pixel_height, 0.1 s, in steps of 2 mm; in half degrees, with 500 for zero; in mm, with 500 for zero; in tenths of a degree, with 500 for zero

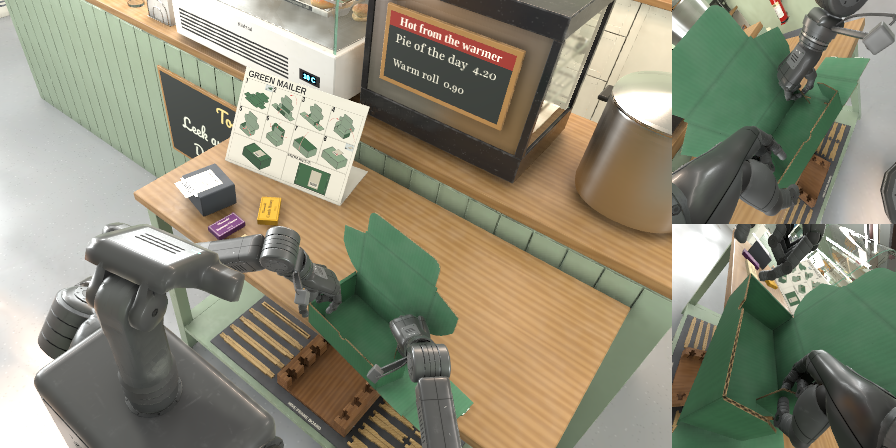R 202 1053 697, 17 95 27, -29 -22 93, 0, tips 16 35 107, 20 48 108, 7 45 62, -10 43 56, -22 42 50. L 3 975 729, -15 99 -3, -94 -15 -32, 23, tips 15 -22 124, 15 -77 125, 6 -43 73, -10 -40 65, -21 -39 59. Base. Camera 1896, 3 70 72, 100 -5 0

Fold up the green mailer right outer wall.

R402344422500500500501t503514489i504483485m500500500r500500500l500500500 L324309461500518496502t500501500i499500500m500500501r500500502l500501501 B500500500
